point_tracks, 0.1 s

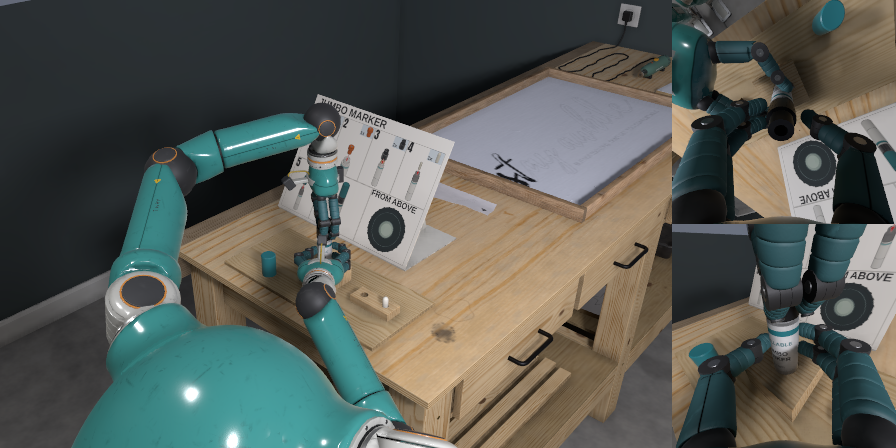R -24 57 1531, 5 -35 93, 100 2 -5, 25, tips 0 -21 145, 12 21 146, -12 21 146. L -26 6 1512, 1 86 52, -28 -50 82, 37, tips 0 28 145, 12 -26 146, -12 -27 147. Camera 914, 0 -86 -51
0: (319.2, 274.3, 1.419)
1: (312.6, 250.2, 1.532)
2: (334.1, 250.7, 1.530)
3: (0.000, -0.021, 0.145)
4: (0.012, 0.021, 0.146)
5: (-0.012, 0.021, 0.146)
10: (321.7, 174.3, 1.449)
11: (319.0, 219.2, 1.535)
12: (326.4, 233.0, 1.488)
13: (0.000, 0.028, 0.145)
14: (0.012, -0.026, 0.146)
15: (-0.012, -0.027, 0.147)

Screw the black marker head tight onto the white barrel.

0: (319.2, 274.3, 1.419)
1: (316.0, 250.2, 1.532)
2: (330.5, 250.6, 1.531)
3: (0.000, 0.005, 0.134)
4: (0.012, -0.002, 0.136)
5: (-0.012, -0.002, 0.137)
10: (321.6, 174.7, 1.448)
11: (313.0, 221.6, 1.527)
12: (331.8, 231.5, 1.493)
13: (0.000, 0.026, 0.145)
14: (0.012, -0.024, 0.146)
15: (-0.012, -0.024, 0.147)
